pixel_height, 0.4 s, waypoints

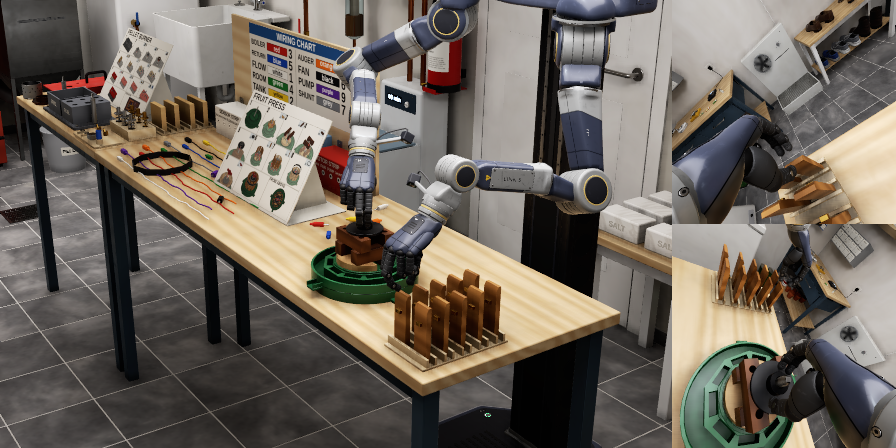R 58 822 2099, -2 100 0, -12 0 -99, 43, tips 15 18 124, 24 75 125, 7 75 125, -10 40 63, -21 39 58. L 123 827 1770, -1 100 0, 84 0 54, 21, tips 15 -29 124, 24 -65 125, 6 -65 125, -10 -40 66, -21 -39 60. Base. Camera 979, 0 37 93, 100 1 0

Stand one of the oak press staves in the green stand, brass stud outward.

R352170264500508500501t500500500i500500500m500500500r500500503l500500500 L402280152500500500499t500500500i500500500m500500500r500500501l500500500 B500500500
